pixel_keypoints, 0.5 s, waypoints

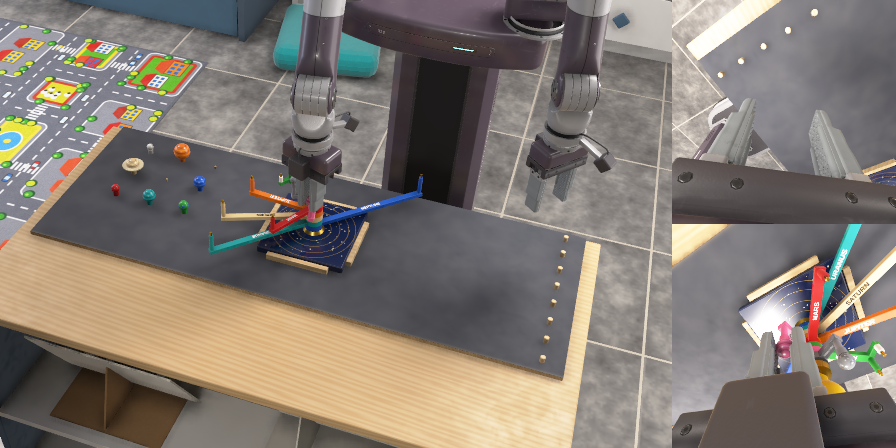R -46 -43 1556, -4 74 67, -80 -42 42, 17. L 374 -47 1545, -4 75 66, -86 31 -41, 54. Base. Camera 1156, 5 -74 -67

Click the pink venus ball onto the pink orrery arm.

R474384501484472499463455502 L723378499692469500724451500 B500500500
